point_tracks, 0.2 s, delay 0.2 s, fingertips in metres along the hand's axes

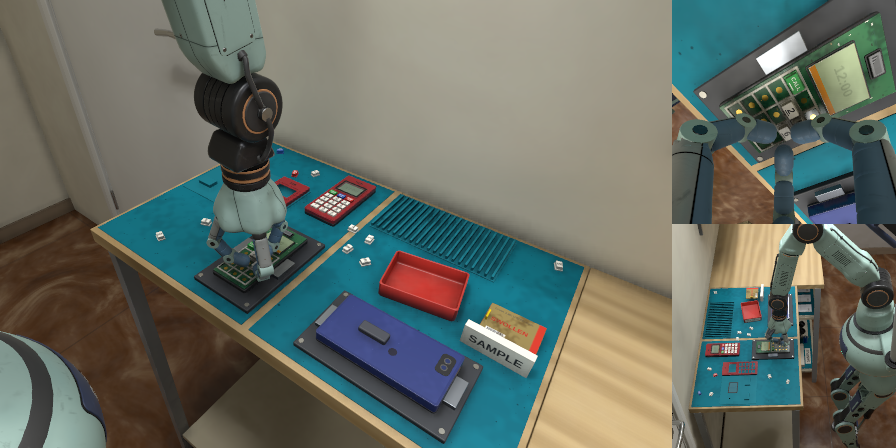R -118 61 636, -4 79 61, 99 9 -5, 16, tips 0 -16 133, 13 8 133, -14 8 133. Base. Camera 471, 4 -79 -61
0: (248.0, 197.6, 0.563)
1: (243.2, 263.3, 0.637)
2: (266.9, 265.5, 0.636)
3 thumb: (0.000, -0.016, 0.133)
4 index: (0.013, 0.008, 0.133)
5 middle: (-0.014, 0.008, 0.133)
base: (0.000, 0.000, 0.000)

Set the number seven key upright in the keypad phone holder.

0: (247.6, 194.3, 0.560)
1: (240.1, 260.5, 0.634)
2: (269.5, 263.3, 0.632)
3 thumb: (0.000, -0.020, 0.133)
4 index: (0.018, 0.010, 0.133)
5 middle: (-0.017, 0.010, 0.133)
